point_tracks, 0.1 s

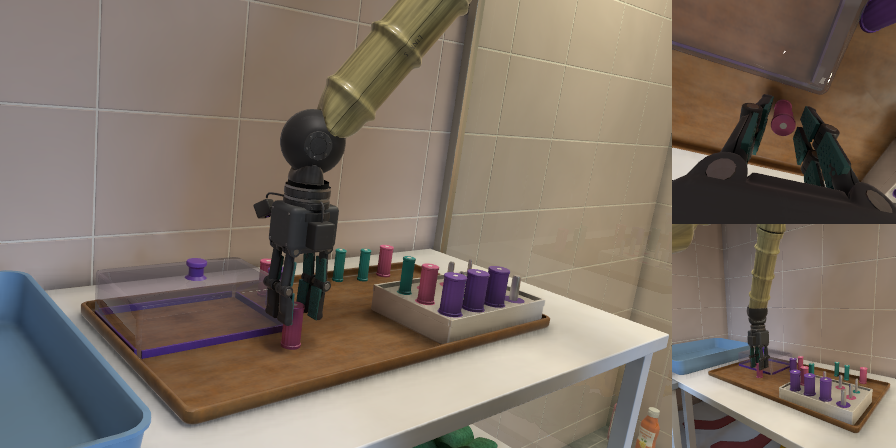R -58 114 888, -12 97 22, 77 -5 63, 39. Camera 372, 11 -97 -21
0: (303.1, 221.5, 0.862)
1: (276.7, 306.6, 0.869)
2: (310.7, 301.1, 0.907)

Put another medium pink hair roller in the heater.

0: (302.9, 221.4, 0.861)
1: (282.9, 305.4, 0.876)
2: (304.3, 301.9, 0.899)
